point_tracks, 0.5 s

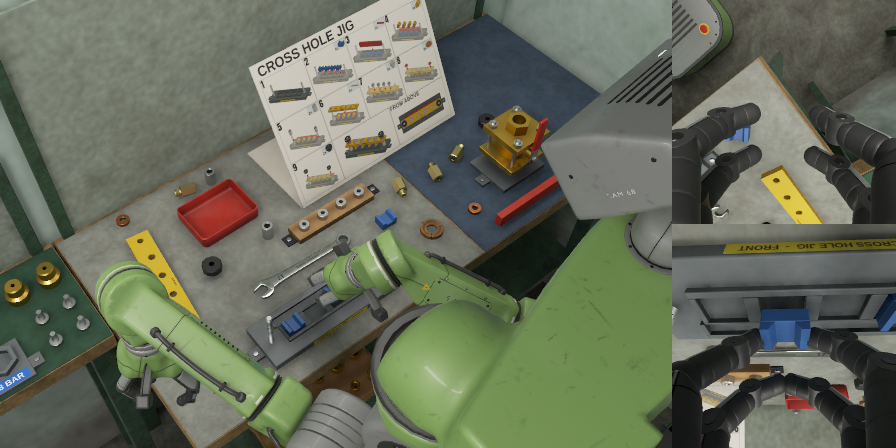R -8 97 1373, -33 17 93, -79 49 -37, 27, tips 18 -20 147, 18 23 146, -18 5 140, -18 -5 140. L -255 245 1166, -1 61 79, -100 0 -1, 35, tips 18 26 147, 18 -25 146, -18 -25 146, -18 25 146. Base. Camera 1210, 1 -61 -79
0: (354.4, 270.9, 1.261)
1: (340.9, 271.4, 1.382)
2: (319.5, 285.2, 1.364)
3: (0.018, -0.020, 0.147)
4: (0.018, 0.023, 0.146)
5: (-0.018, 0.005, 0.140)
6: (-0.018, -0.005, 0.140)
10: (150.1, 348.1, 1.071)
11: (146.0, 387.0, 1.165)
12: (183.1, 386.7, 1.166)
13: (0.018, 0.026, 0.147)
14: (0.018, -0.025, 0.146)
15: (-0.018, -0.025, 0.146)
16: (-0.018, 0.025, 0.146)
base: (0.000, 0.000, 0.000)

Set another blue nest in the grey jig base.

0: (345.1, 257.4, 1.268)
1: (338.0, 273.7, 1.384)
2: (323.5, 283.2, 1.372)
3: (0.018, 0.005, 0.134)
4: (0.018, -0.013, 0.129)
5: (-0.018, -0.011, 0.131)
6: (-0.018, 0.010, 0.131)
10: (150.3, 348.2, 1.070)
11: (146.4, 387.1, 1.165)
12: (183.3, 386.9, 1.166)
14: (0.018, -0.026, 0.146)
